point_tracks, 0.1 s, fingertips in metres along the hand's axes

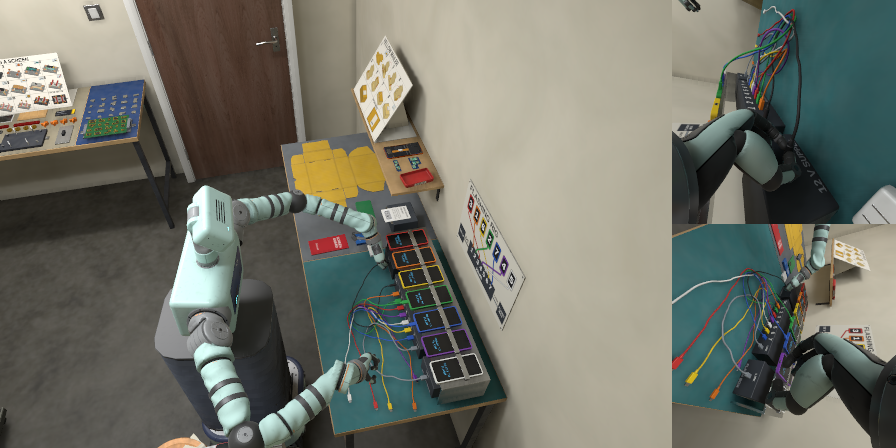R 125 454 1481, 59 61 53, 19 -74 65, 11, tips 15 23 91, 14 56 92, 6 37 63. L 203 166 1986, 48 52 71, -15 -74 65, 2, tips 16 -26 91, 16 -44 92, 6 -38 53. Base. Camera 1635, -3 -67 -75
0: (353.6, 353.5, 1.418)
1: (375.5, 376.8, 1.471)
2: (376.8, 367.4, 1.491)
3 thumb: (0.015, 0.023, 0.091)
4 index: (0.014, 0.056, 0.092)
5 middle: (0.006, 0.037, 0.063)
10: (372.2, 249.4, 1.901)
11: (384.1, 261.5, 1.993)
12: (385.3, 265.8, 1.979)
13 thumb: (0.016, -0.026, 0.091)
14 index: (0.016, -0.044, 0.092)
15 middle: (0.006, -0.038, 0.053)
base: (0.000, 0.000, 0.000)

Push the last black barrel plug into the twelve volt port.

0: (353.9, 353.4, 1.418)
1: (375.7, 376.7, 1.472)
2: (377.0, 367.3, 1.491)
3 thumb: (0.014, 0.023, 0.091)
4 index: (0.014, 0.055, 0.091)
10: (373.1, 249.3, 1.902)
11: (385.1, 261.4, 1.994)
12: (386.1, 265.4, 1.981)
13 thumb: (0.017, -0.045, 0.081)
14 index: (0.020, -0.027, 0.080)
